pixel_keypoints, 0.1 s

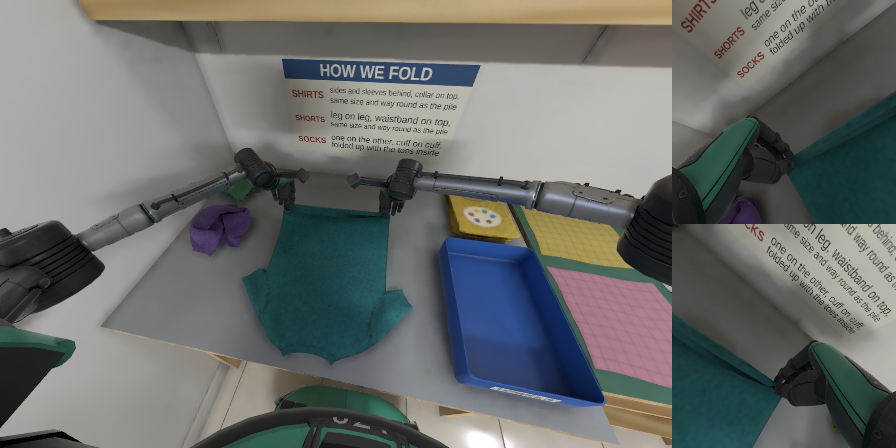R 139 -35 654, 2 67 74, 14 -74 66, 0, tips 13 40 125, 21 53 126, 3 51 126, -12 47 122, -27 48 110. L -143 -64 685, 2 67 74, -14 73 -67, 0, tips 15 -40 125, 21 -53 126, 5 -50 125, -12 -47 122, -27 -49 110. Base. Head 9 43. Camera 555, -1 -67 -74

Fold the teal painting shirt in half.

R551435559545484552545478551t506536482i498479490m501490494r500501500l500500500 L449422556456472550457465549t504467483i498519491m500510495l500500500 B500500500 E499500
